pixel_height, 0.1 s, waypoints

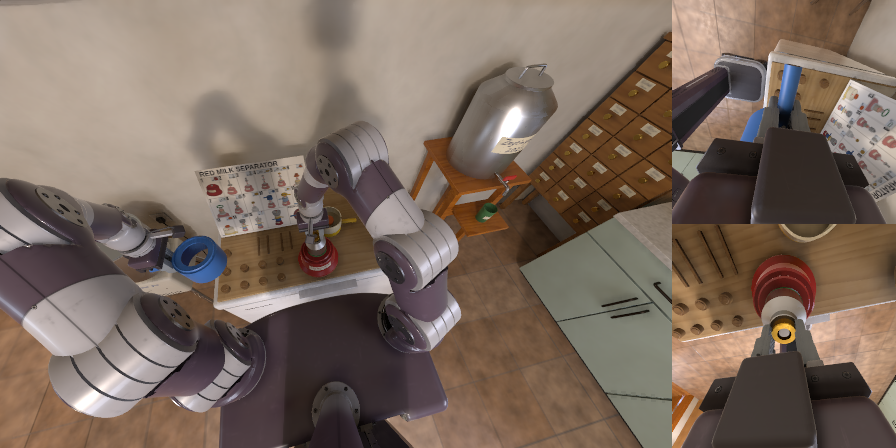R -72 682 385, 0 100 -1, 98 1 18, 32. L -466 606 246, 0 100 0, -22 0 98, 18. Base. Camera 894, 0 84 54, 100 0 0

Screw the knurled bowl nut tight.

R314235213500596498468 L172264289500500500482 B500500500
